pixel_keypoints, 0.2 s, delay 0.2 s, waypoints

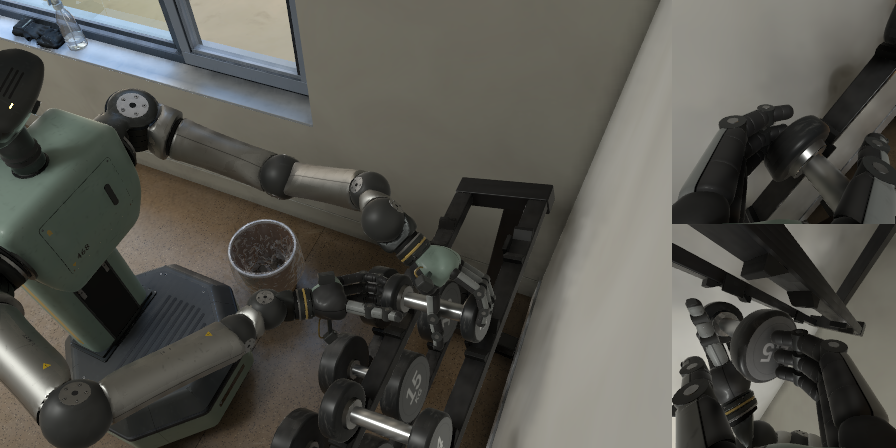R 98 132 1089, 98 -12 15, -18 -32 93, 76, tips 0 -98 131, 23 -4 137, 0 -4 137, -23 -5 137. L 248 156 957, 71 70 -7, -60 66 45, 82, tips 0 99 130, 23 1 140, 0 -1 139, -23 -6 143. Camera 1740, -7 -60 -80

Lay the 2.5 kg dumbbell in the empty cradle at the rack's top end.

R506582504571584508561558495t500500500i500488493m500489495r500491496 L599525524631618522666574530t500499501i500500499m500518486r500519487
